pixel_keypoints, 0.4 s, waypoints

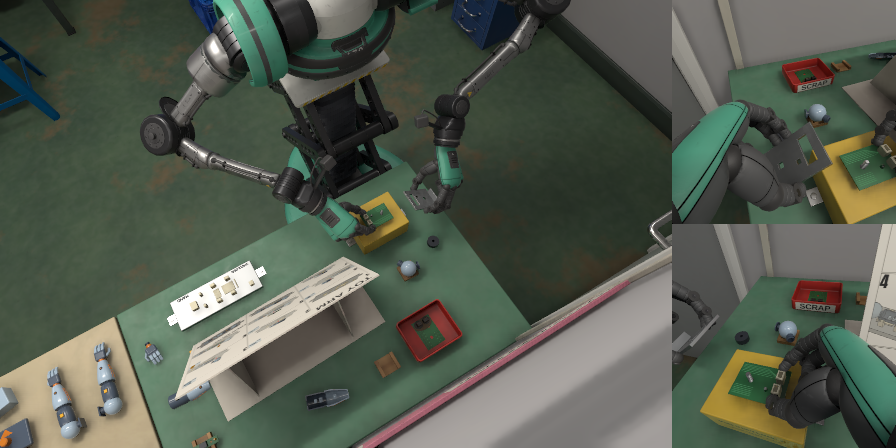R 74 -9 1080, 62 0 79, 47 80 -38, 18, tips 15 25 124, 16 70 125, 6 44 64, -10 42 57, -22 41 51. L 210 -62 1071, -45 60 67, -48 -79 38, 51, tips 14 -12 125, 24 -78 125, 6 -78 126, -10 -43 56, -22 -42 51. Base. Camera 1070, -6 -40 -91

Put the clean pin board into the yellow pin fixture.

R499492501525482502534504499t500493500i499505500m500499510r500498508l501498508 L616409500579447497592474503t501484498i499508499m500508498r500501501l501500500 B500500500
